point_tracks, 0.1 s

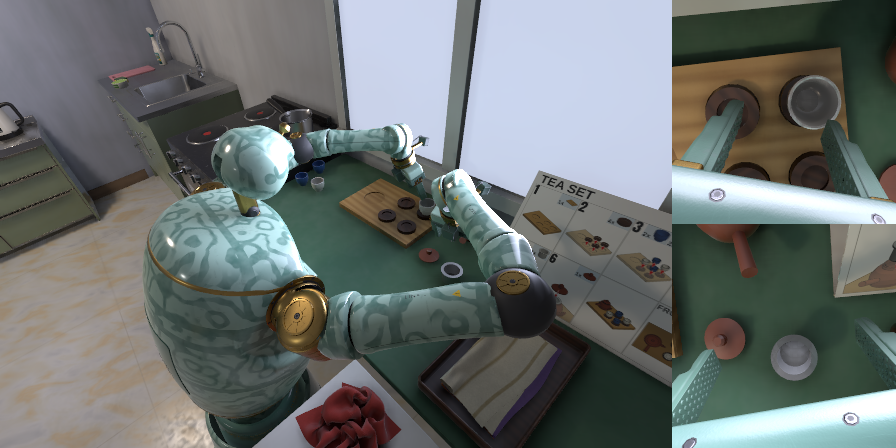R 313 43 854, 35 53 77, 72 38 -58, 110. L 257 -109 1078, 44 62 65, 33 56 -76, 65. Base. Camera 1519, -12 -76 -64
0: (455.8, 214.1, 0.761)
1: (436.2, 230.1, 0.892)
2: (484.4, 251.1, 0.816)
10: (404.1, 161.1, 0.999)
11: (422.7, 195.5, 1.046)
12: (409.1, 182.5, 1.110)
base: (0.000, 0.000, 0.000)

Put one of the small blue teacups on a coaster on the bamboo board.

0: (455.5, 213.9, 0.761)
1: (436.1, 230.0, 0.892)
2: (484.3, 250.9, 0.816)
10: (390.4, 155.2, 1.024)
11: (409.5, 188.0, 1.075)
12: (394.4, 176.7, 1.137)
